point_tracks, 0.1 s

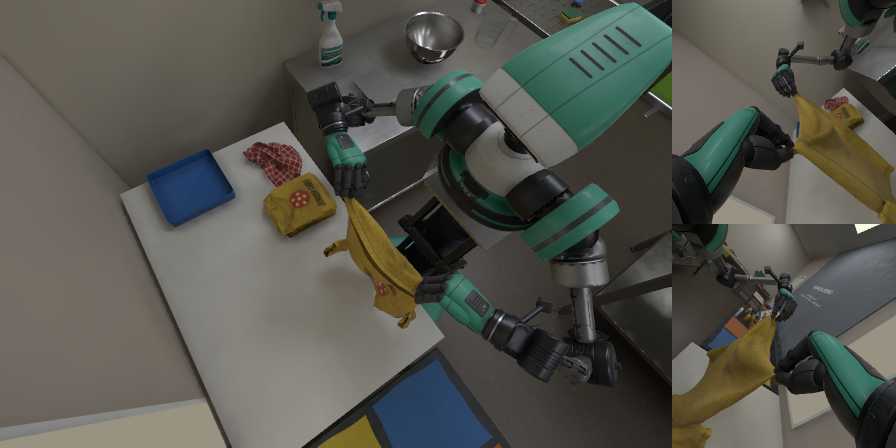R 39 -75 769, 1 85 53, 48 47 -75, 0, tips 14 41 124, 21 49 125, 7 50 126, -12 47 121, -27 49 109. L 189 135 676, -51 13 85, 48 86 16, 0, tips 14 -39 125, 22 -52 126, 2 -48 126, -13 -47 122, -28 -49 109. Base. Camera 1916, 5 -43 -90
0: (352.7, 140.9, 0.705)
1: (349.5, 189.2, 0.776)
2: (353.8, 192.6, 0.762)
3: (0.014, 0.041, 0.124)
4: (0.021, 0.049, 0.125)
5: (0.007, 0.050, 0.126)
6: (-0.012, 0.047, 0.121)
7: (-0.027, 0.049, 0.109)
10: (477.6, 291.2, 0.574)
11: (428.4, 292.2, 0.678)
12: (424.2, 284.2, 0.675)
13: (0.014, -0.039, 0.125)
14: (0.022, -0.052, 0.126)
15: (0.002, -0.048, 0.126)
16: (-0.013, -0.047, 0.122)
17: (-0.028, -0.049, 0.109)
base: (0.000, 0.000, 0.000)

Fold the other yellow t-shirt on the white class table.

0: (352.8, 140.8, 0.705)
1: (349.5, 189.2, 0.776)
2: (353.8, 192.5, 0.761)
3: (0.019, 0.074, 0.107)
4: (0.019, 0.031, 0.116)
5: (0.005, 0.040, 0.121)
7: (-0.028, 0.049, 0.109)
10: (477.7, 291.2, 0.574)
11: (428.5, 292.2, 0.678)
12: (424.3, 284.2, 0.675)
13: (0.020, -0.074, 0.107)
14: (0.019, -0.030, 0.116)
15: (0.005, -0.039, 0.120)
16: (-0.012, -0.047, 0.122)
